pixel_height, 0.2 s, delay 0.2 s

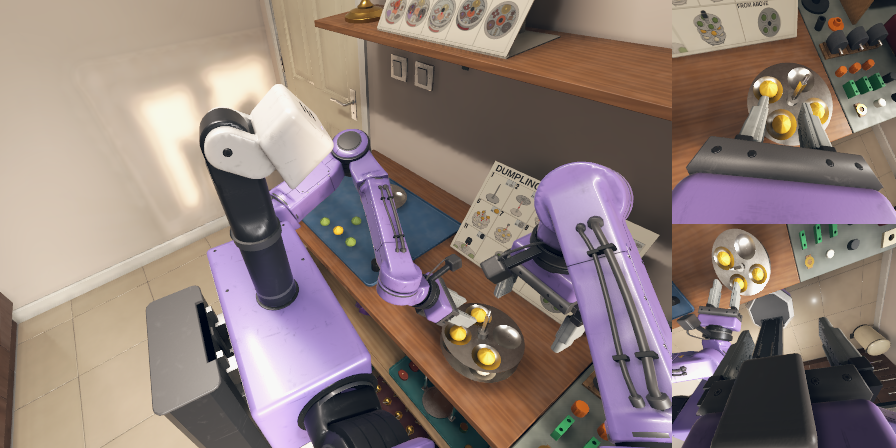R 240 465 302, 0 100 0, 43 0 -90, 94. L 214 690 462, 71 70 10, 14 0 -99, 43. Base. Camera 863, -7 66 75, 99 10 0

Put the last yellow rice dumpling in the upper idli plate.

R530312397 L450268201500521503503 B500500500
